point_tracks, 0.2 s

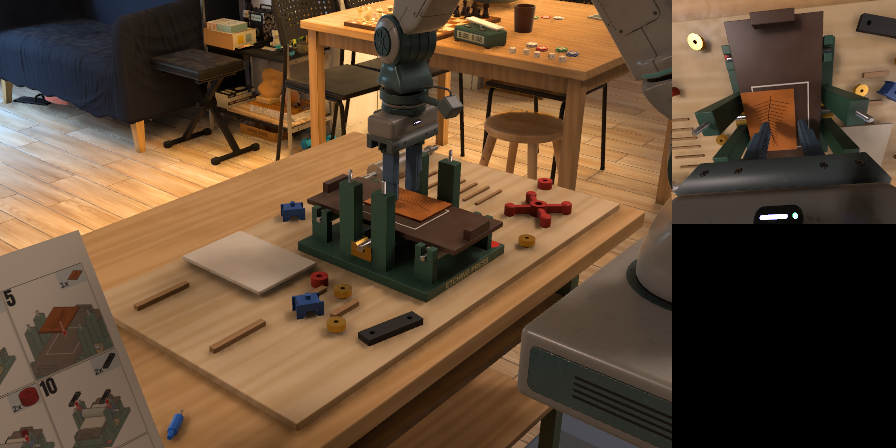R 99 -55 1280, 1 90 43, -67 32 -67, 39. Base. Camera 615, -2 -91 -42
0: (402.7, 108.9, 1.229)
1: (412.9, 180.3, 1.300)
2: (388.6, 192.0, 1.260)
base: (0.000, 0.000, 0.000)

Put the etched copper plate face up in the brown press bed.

0: (402.6, 108.9, 1.229)
1: (420.8, 176.4, 1.313)
2: (379.9, 196.0, 1.247)
